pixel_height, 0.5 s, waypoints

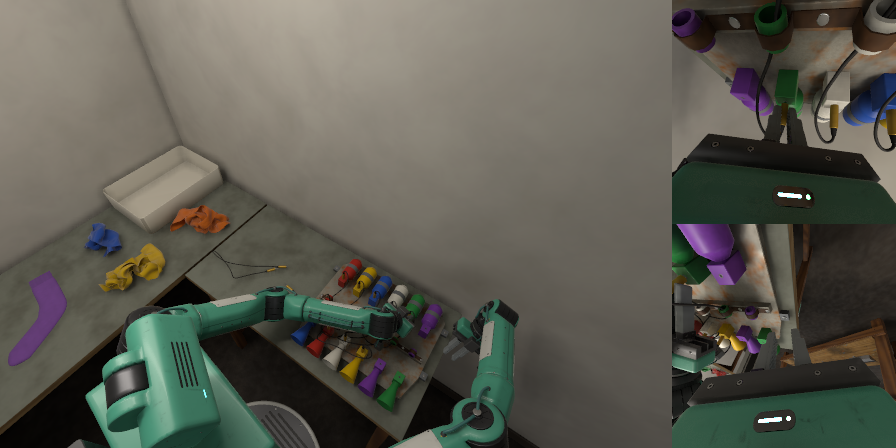R 380 1040 366, -48 85 -21, 78 31 -54, 22. L 267 1074 506, 56 69 46, -64 1 77, 10. Base. Camera 1145, 1 76 66, 100 -1 0

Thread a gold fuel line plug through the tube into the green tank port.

R450352105500500500500 L406316060499500501490 B500500500
